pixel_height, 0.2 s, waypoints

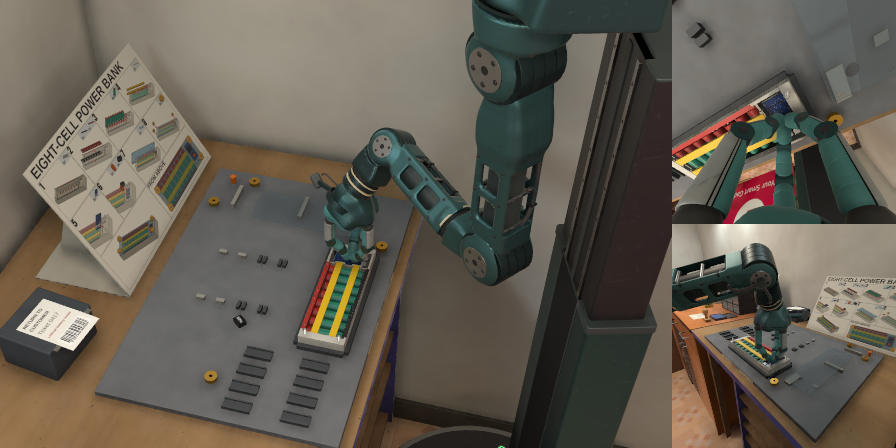R 26 1216 1220, 0 100 0, 97 0 25, 0, tips 0 -7 154, 7 4 154, -7 4 153. Base. Camera 1267, 0 68 73, 100 0 0

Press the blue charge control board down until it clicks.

R350256038500500500501t500506497i494496496m506497497 B500500500
